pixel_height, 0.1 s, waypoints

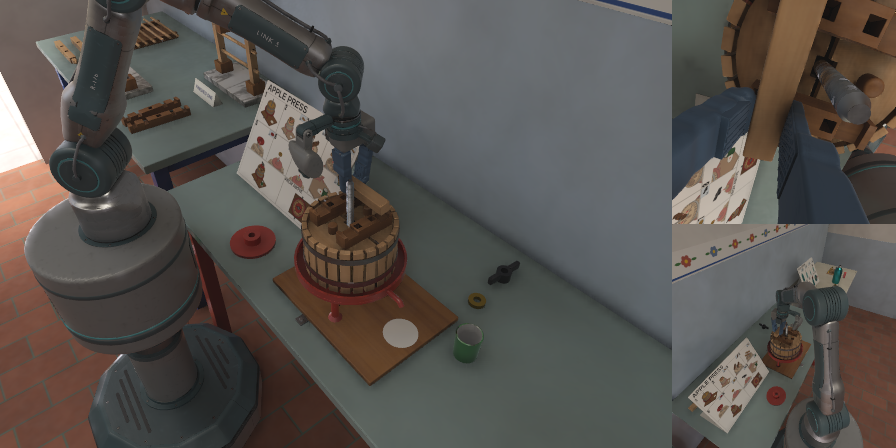R 11 627 828, 4 100 4, -79 6 -62, 24. Base. Camera 904, -1 66 75, 100 2 0

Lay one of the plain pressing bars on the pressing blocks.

R350190267500500500476 B500500500
